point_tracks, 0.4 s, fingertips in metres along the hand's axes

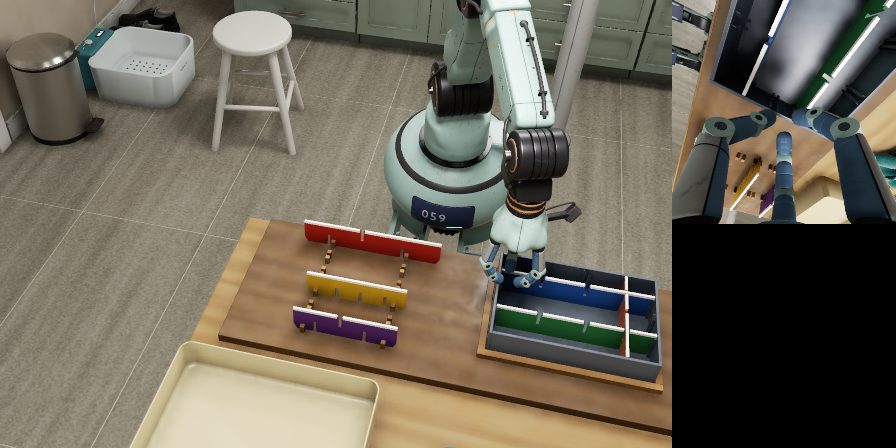R 288 82 1321, -1 73 68, -24 66 -71, 20, tips 0 -18 146, 16 9 147, -16 9 147. Base. Camera 1085, 1 -73 -69
0: (520.6, 219.7, 1.239)
1: (509.6, 264.2, 1.335)
2: (507.4, 281.4, 1.306)
3 thumb: (0.000, -0.018, 0.146)
4 index: (0.016, 0.009, 0.147)
5 middle: (-0.016, 0.009, 0.147)
base: (0.000, 0.000, 0.000)

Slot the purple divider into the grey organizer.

0: (446.2, 228.4, 1.224)
1: (439.9, 272.2, 1.321)
2: (436.1, 290.0, 1.292)
